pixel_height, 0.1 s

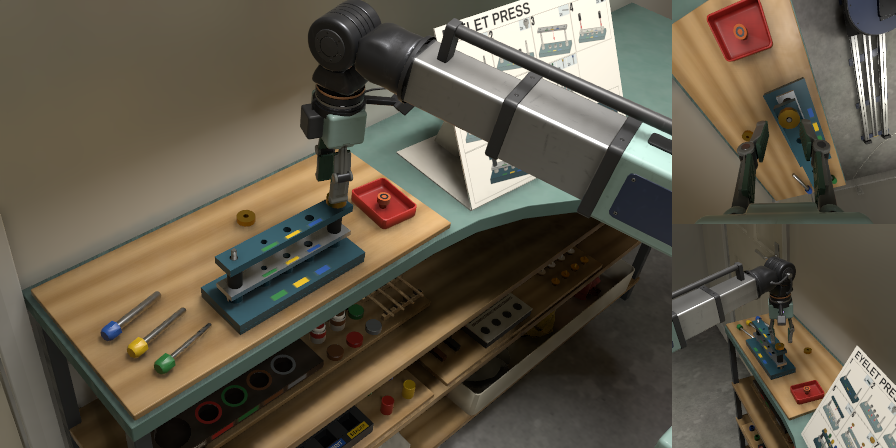R 42 694 878, -1 100 1, 36 1 -93, 40. Camera 842, 5 66 75, 100 -7 0

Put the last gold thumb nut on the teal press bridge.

R295171145499491499500
